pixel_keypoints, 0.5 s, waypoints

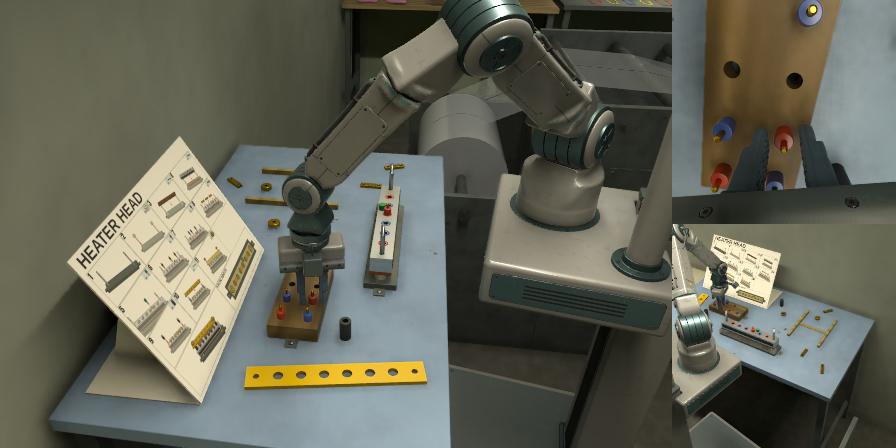R -42 130 1020, 0 84 54, 99 -7 10, 25. Base. Camera 702, -1 -84 -54

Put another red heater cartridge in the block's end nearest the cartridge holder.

R474524501470606502481605500
